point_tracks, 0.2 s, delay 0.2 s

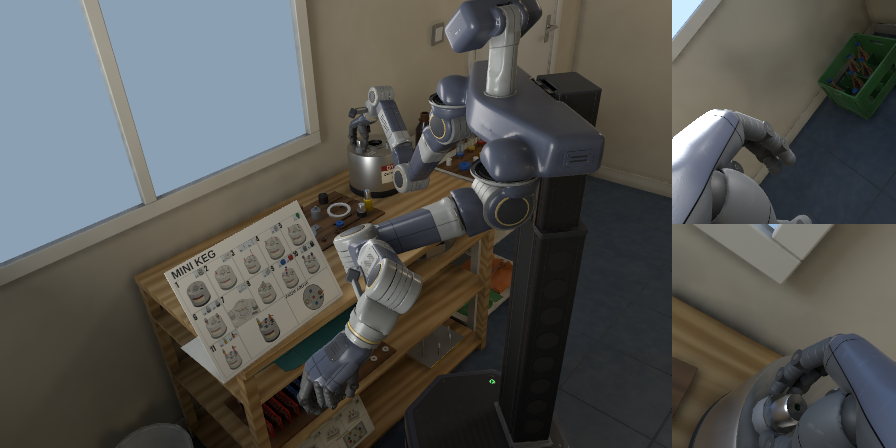R 88 -282 1953, 8 85 52, -58 -38 72, 28, tips 15 25 124, 24 68 126, 6 68 125, -10 40 59, -21 40 54. L -5 292 908, 9 85 52, 93 -26 27, 45, tips 15 -17 124, 24 -76 126, 7 -77 125, -10 -40 66, -21 -39 60. Base. Camera 979, -8 -85 -52
0: (357.3, 113.4, 1.891)
1: (363.5, 147.0, 1.936)
2: (355.3, 143.3, 1.970)
3: (0.015, 0.025, 0.124)
4: (0.024, 0.068, 0.126)
5: (0.006, 0.068, 0.125)
6: (-0.010, 0.040, 0.059)
7: (-0.021, 0.040, 0.054)
10: (325.1, 344.2, 0.846)
11: (349.5, 389.8, 0.917)
12: (313.9, 403.1, 0.900)
13: (0.015, -0.017, 0.124)
14: (0.024, -0.076, 0.126)
15: (0.007, -0.077, 0.125)
16: (-0.010, -0.040, 0.066)
17: (-0.021, -0.039, 0.060)
base: (0.000, 0.000, 0.000)

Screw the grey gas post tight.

0: (357.2, 113.3, 1.891)
1: (358.3, 146.9, 1.939)
2: (360.5, 143.2, 1.967)
3: (0.017, 0.043, 0.120)
4: (0.023, 0.059, 0.123)
5: (0.006, 0.057, 0.122)
6: (-0.010, 0.041, 0.057)
7: (-0.021, 0.041, 0.051)
10: (325.3, 344.2, 0.846)
11: (349.7, 389.7, 0.917)
12: (314.2, 403.0, 0.900)
16: (-0.010, -0.041, 0.065)
17: (-0.021, -0.040, 0.060)
